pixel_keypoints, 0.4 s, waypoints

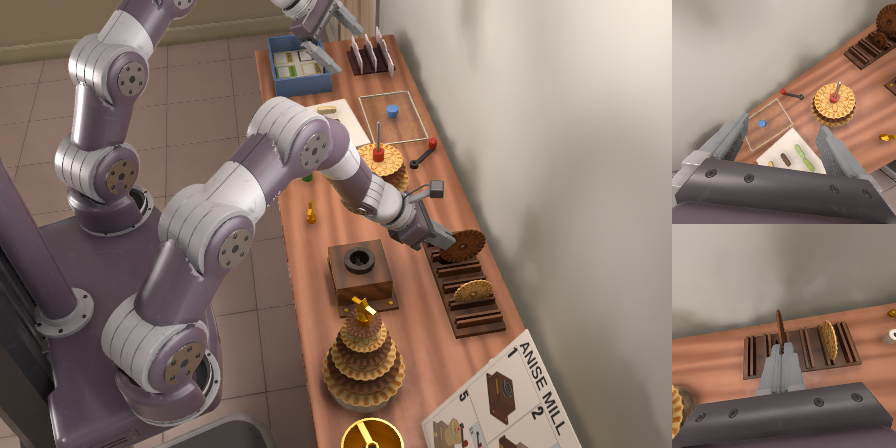R 207 29 1216, 72 37 58, 19 71 -68, 4. L 18 -371 1352, 66 50 55, -45 86 -24, 94. Base. Camera 1035, -3 -68 -73

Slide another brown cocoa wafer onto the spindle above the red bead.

R562475489606499485613511479 L469179500 B500500500
